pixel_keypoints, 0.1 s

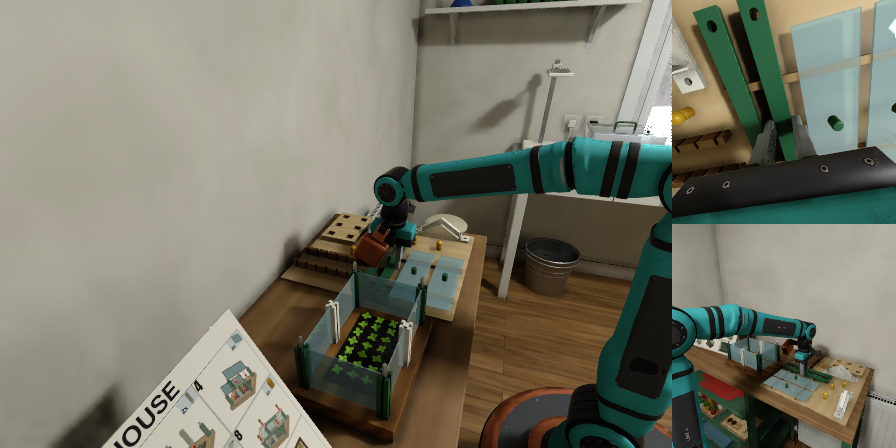R 151 105 1027, 3 88 47, 91 18 -38, 23. Camera 620, -4 -88 -47

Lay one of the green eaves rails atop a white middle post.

R556488491551546487558548496
